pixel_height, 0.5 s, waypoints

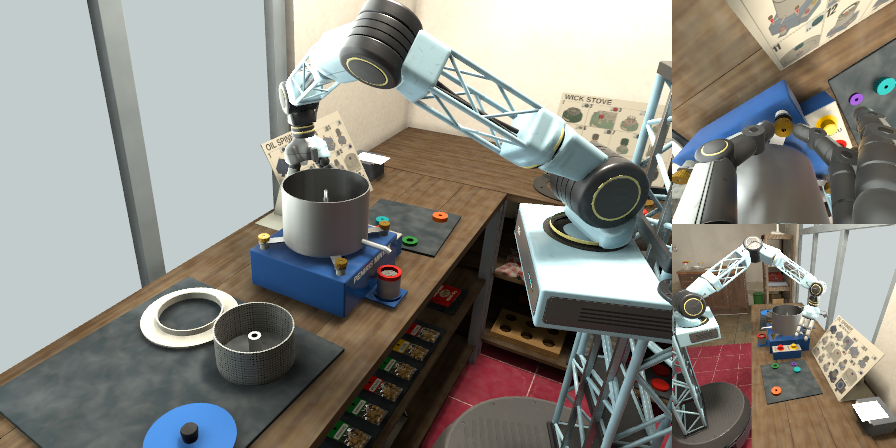R -55 602 1298, 13 99 -11, 90 -7 43, 22, tips 0 -24 176, 30 99 175, 0 21 178, -30 107 171. Base. Camera 755, 1 46 89, 100 -1 0

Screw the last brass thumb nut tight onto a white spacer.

R309196153487499491507t500496500i500500500m500502500r500500500 B500500500
